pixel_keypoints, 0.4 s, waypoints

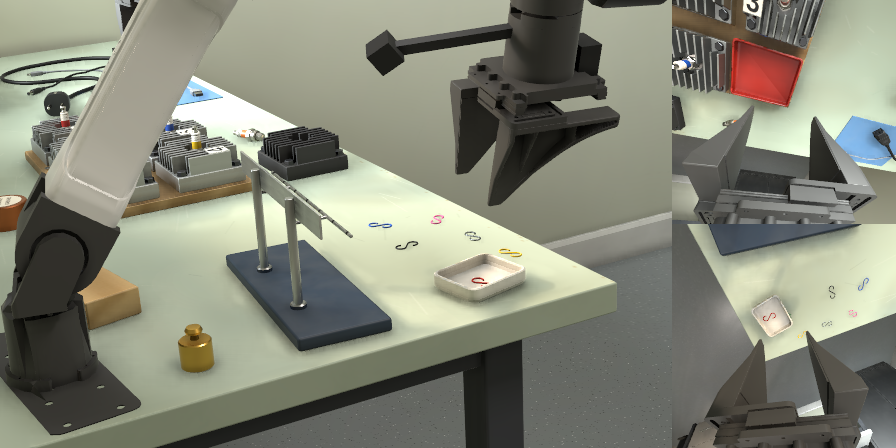R 120 -40 939, -3 86 50, -37 -48 80, 56. L -259 -218 1479, 4 94 33, -50 -27 82, 75. Camera 383, -7 -94 -33

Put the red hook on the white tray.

done
